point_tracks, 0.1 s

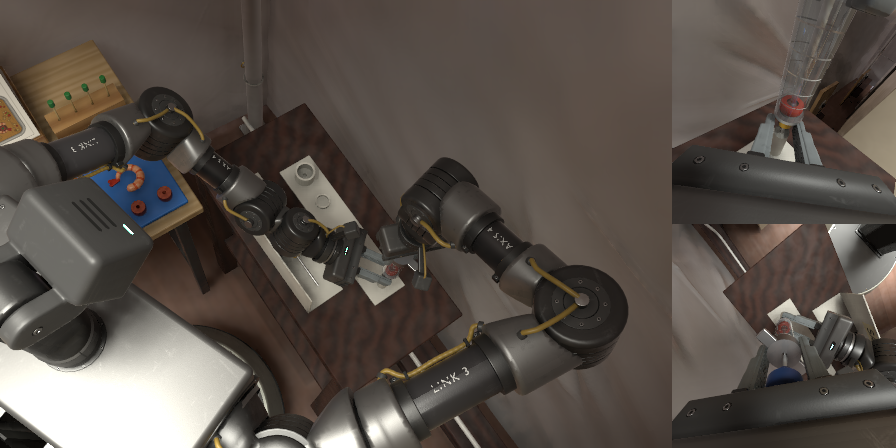R 118 56 1107, -10 35 93, -96 19 -18, 41. L 99 97 1226, 85 39 35, -26 90 -36, 26. Base. Camera 1248, 10 -35 -93
0: (415.9, 231.6, 0.995)
1: (416.9, 250.7, 1.112)
2: (384.6, 257.5, 1.101)
10: (333.5, 249.2, 1.184)
11: (382.6, 282.5, 1.218)
12: (387.8, 261.2, 1.234)
base: (0.000, 0.000, 0.000)

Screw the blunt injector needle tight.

0: (416.9, 230.9, 0.994)
1: (411.7, 244.7, 1.113)
2: (391.4, 262.4, 1.098)
10: (333.5, 249.1, 1.183)
11: (382.6, 282.4, 1.217)
12: (387.9, 261.1, 1.234)
